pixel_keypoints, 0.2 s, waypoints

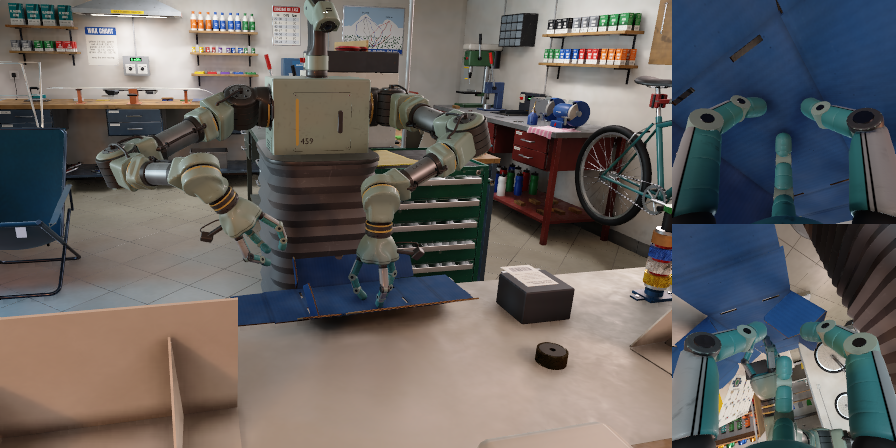R -147 61 1202, 54 68 50, 32 -71 62, 38, tips 0 -28 147, 23 13 146, -23 13 147. L 91 165 1220, -2 95 30, 25 30 -92, 40, tips 0 28 147, 24 -14 146, -24 -14 146. Base. Camera 1393, 2 -95 -30

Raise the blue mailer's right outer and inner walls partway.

R386477509414547506431515496t500499500i502501500m498501500 L541536505543620500534599508t500501500i507497503m494497502 B500500500
